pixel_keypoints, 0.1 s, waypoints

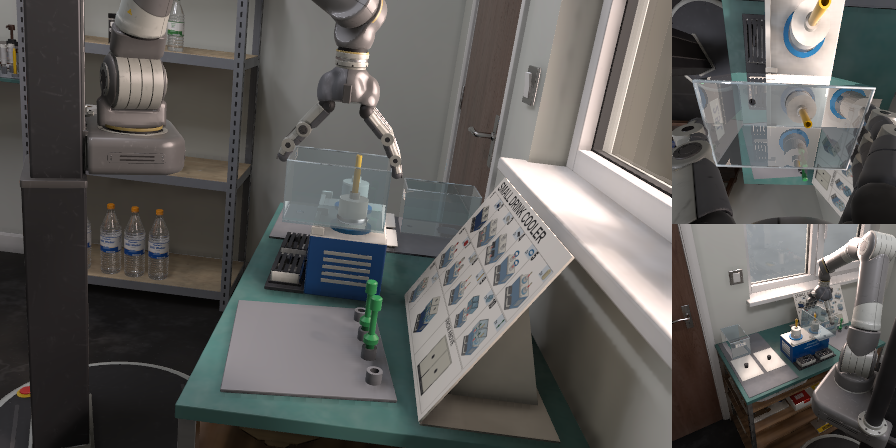R 10 -117 1188, -10 93 34, 99 12 -3, 152, tips 0 -108 166, 30 104 170, 0 105 169, -30 105 169. Base. Camera 507, 11 -95 -31

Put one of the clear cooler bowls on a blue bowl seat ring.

R510315500t500525512i500484508m500490505r500486507 B500500500
